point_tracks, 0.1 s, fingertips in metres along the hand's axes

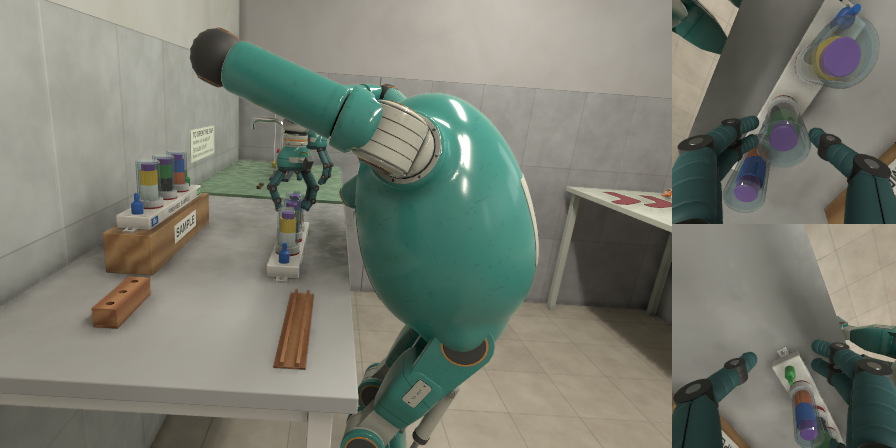R -77 -143 1311, -7 96 28, 91 17 -37, 60, tips 0 -39 145, 12 38 147, -12 38 147. L -110 -50 1081, -7 96 28, -87 7 -48, 54, tips 0 36 146, 12 -35 146, -12 -36 147. Base. Camera 386, 7 -96 -28
0: (312.1, 136.6, 1.278)
1: (298.5, 174.7, 1.326)
2: (321.7, 178.1, 1.297)
3 thumb: (0.000, -0.039, 0.145)
4 index: (0.012, 0.038, 0.147)
5 middle: (-0.012, 0.038, 0.147)
10: (293.6, 155.7, 1.047)
11: (277.6, 204.1, 1.063)
12: (304.8, 202.6, 1.098)
13 thumb: (0.000, 0.036, 0.146)
14 index: (0.012, -0.035, 0.146)
15 middle: (-0.012, -0.036, 0.147)
base: (0.000, 0.000, 0.000)

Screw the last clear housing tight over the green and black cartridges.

0: (312.1, 136.6, 1.278)
1: (298.4, 174.7, 1.326)
2: (321.8, 178.2, 1.296)
3 thumb: (0.000, -0.038, 0.146)
5 middle: (-0.012, 0.039, 0.147)
10: (293.7, 155.7, 1.047)
11: (279.0, 204.0, 1.065)
12: (303.6, 202.8, 1.096)
13 thumb: (0.000, 0.032, 0.146)
14 index: (0.012, -0.031, 0.146)
15 middle: (-0.012, -0.031, 0.147)
